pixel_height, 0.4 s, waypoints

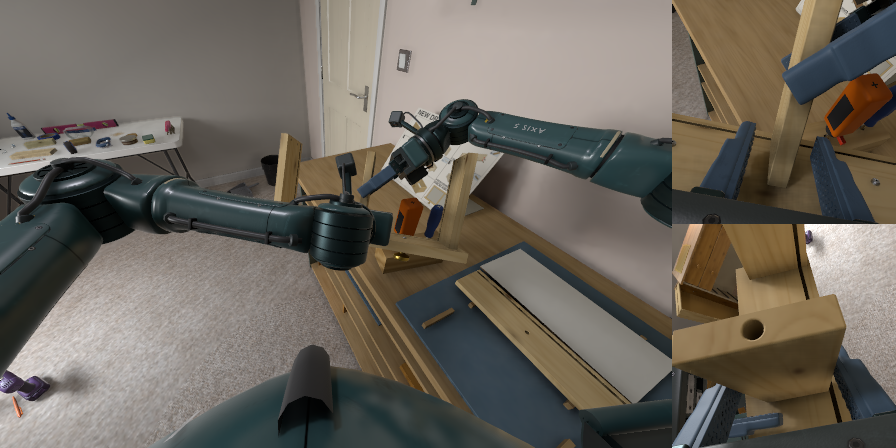R 62 264 392, -79 57 -23, 19 58 79, 66. L 48 292 341, 20 57 80, 97 0 -25, 45. Base. Head -5 42. Camera 551, 0 67 74, 100 0 0

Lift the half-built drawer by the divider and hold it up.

R365190288500500500490 L361215241500500500500 B500500500 E499500
